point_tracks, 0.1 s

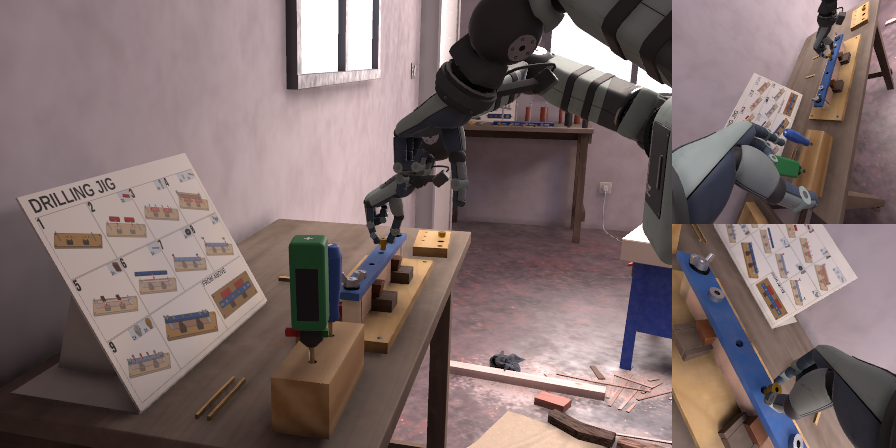R 84 25 1283, 0 97 24, -100 -1 1, 6, tips 13 25 104, 13 49 106, 6 38 53, -8 35 47. L 105 -37 794, -1 97 24, 69 18 -70, 48, tips 13 2 105, 12 -80 106, 5 -36 62, -9 -34 55. Base. Camera 432, 0 -97 -23
0: (382.1, 171.8, 1.254)
1: (388.0, 236.6, 1.283)
2: (373.8, 236.6, 1.283)
3: (0.013, 0.025, 0.104)
4: (0.013, 0.049, 0.106)
5: (0.006, 0.038, 0.053)
6: (-0.008, 0.035, 0.047)
10: (431.7, 81.9, 0.765)
11: (451.8, 194.4, 0.770)
12: (404.8, 185.8, 0.818)
13: (0.013, 0.002, 0.105)
14: (0.012, -0.080, 0.106)
15: (0.005, -0.036, 0.062)
16: (-0.009, -0.034, 0.055)
base: (0.000, 0.000, 0.000)

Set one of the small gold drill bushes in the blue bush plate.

0: (380.8, 172.2, 1.254)
1: (385.5, 237.1, 1.282)
2: (374.5, 237.1, 1.282)
3: (0.014, 0.038, 0.101)
4: (0.015, 0.035, 0.101)
5: (0.006, 0.038, 0.052)
10: (431.6, 81.9, 0.765)
11: (451.5, 194.3, 0.770)
12: (405.0, 185.8, 0.818)
13: (0.013, 0.002, 0.104)
14: (0.012, -0.080, 0.105)
